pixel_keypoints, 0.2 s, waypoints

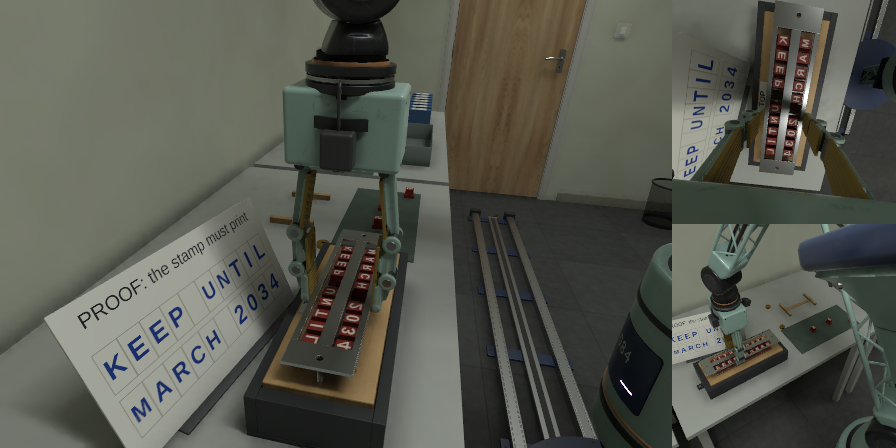R 9 76 529, -2 90 44, 97 12 -19, 75. Base. Camera 413, 3 -90 -43

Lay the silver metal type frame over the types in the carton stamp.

R509459502473583500539597503 B500500500
